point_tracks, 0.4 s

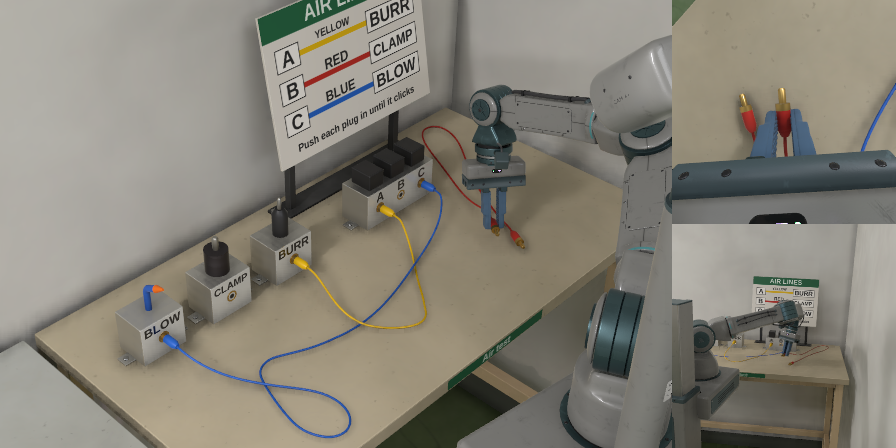R 299 -5 2123, 4 95 32, -99 8 -10, 14. Base. Camera 2147, 0 -81 -59
0: (492.7, 159.5, 2.085)
1: (501.3, 219.8, 2.125)
2: (483.8, 221.3, 2.121)
base: (0.000, 0.000, 0.000)

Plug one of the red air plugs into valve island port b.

0: (487.5, 148.6, 2.078)
1: (481.1, 210.1, 2.117)
2: (471.1, 207.4, 2.124)
